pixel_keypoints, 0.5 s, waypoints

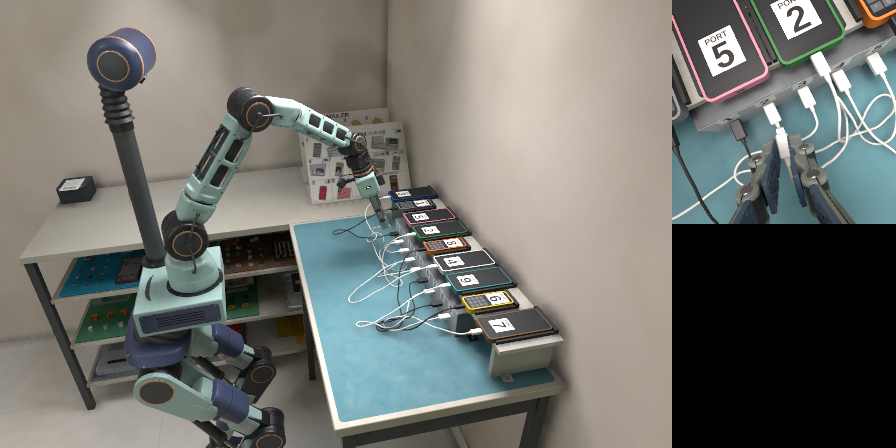R 153 -9 1514, 38 81 45, 1 49 -87, 12. Base. Camera 871, -4 -87 -49

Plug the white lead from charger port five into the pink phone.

R546443509557485509559489516 B500500500
